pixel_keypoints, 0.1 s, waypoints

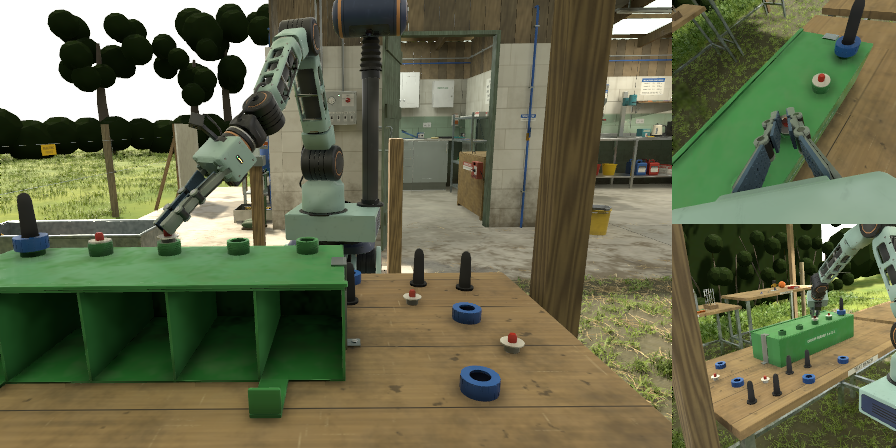R -284 -7 757, -51 75 -42, -73 -13 67, 12. Base. Camera 350, -1 -98 -21

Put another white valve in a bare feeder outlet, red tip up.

R375430513338505509331504505
